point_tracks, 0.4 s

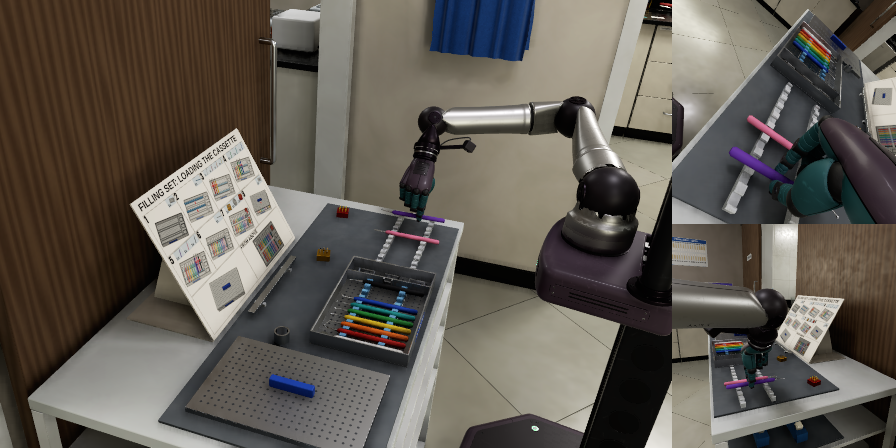R 211 -23 1587, -5 88 48, -33 44 -84, 0, tips 15 36 124, 16 56 126, 6 44 69, -10 40 61, -21 39 55. Base. Camera 1646, 5 -87 -48
0: (424.4, 170.0, 1.529)
1: (419.6, 212.0, 1.595)
2: (417.9, 215.4, 1.578)
3: (0.015, 0.036, 0.124)
4: (0.016, 0.056, 0.126)
5: (0.006, 0.044, 0.069)
6: (-0.010, 0.040, 0.061)
7: (-0.021, 0.039, 0.055)
base: (0.000, 0.000, 0.000)

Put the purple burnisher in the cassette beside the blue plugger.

0: (418.4, 180.4, 1.443)
1: (413.1, 224.7, 1.507)
2: (411.2, 228.3, 1.490)
3: (0.016, 0.047, 0.121)
4: (0.018, 0.045, 0.122)
5: (0.006, 0.044, 0.065)
6: (-0.010, 0.041, 0.057)
7: (-0.021, 0.040, 0.052)
